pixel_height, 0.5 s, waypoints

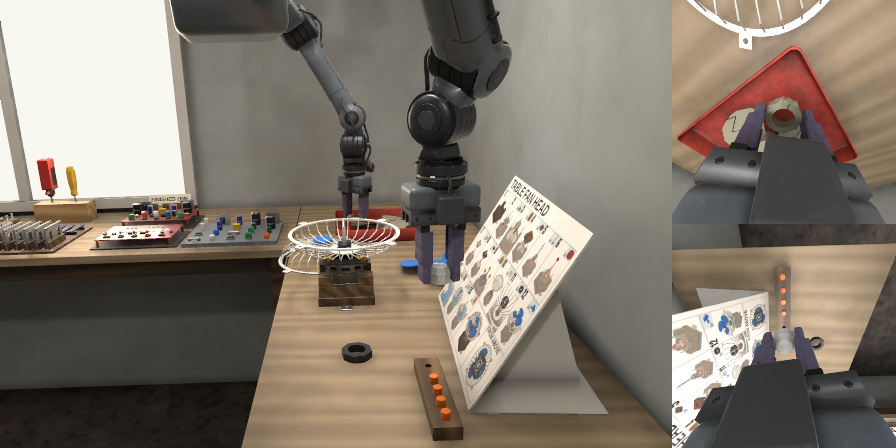R 132 266 715, 0 100 0, -99 -1 -16, 30. L 44 405 1591, 0 100 0, -71 0 71, 52. Base. Camera 473, -1 26 97, 100 4 0

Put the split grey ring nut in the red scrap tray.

R438270207500499500470 L355218057500500500490 B500500500
